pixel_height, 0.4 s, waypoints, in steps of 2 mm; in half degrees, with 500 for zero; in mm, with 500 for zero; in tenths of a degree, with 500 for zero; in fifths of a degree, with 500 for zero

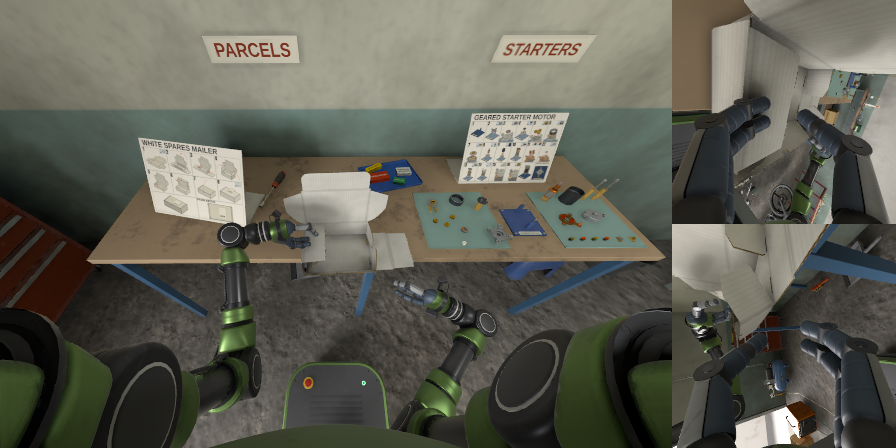R 209 714 284, -76 38 52, 43 90 -4, 36, tips 0 -27 146, 12 26 146, -12 26 147. L -88 632 425, 72 65 24, 64 -76 13, 29, tips 0 24 146, 12 -23 147, -12 -22 147. Base. Head 0 53. Camera 1590, 0 79 61, 100 0 0

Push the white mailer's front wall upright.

R371288448510475475501t500500500i500500500m500500500 L310238475500500498511t500500500i500500500m500478502 B500500500
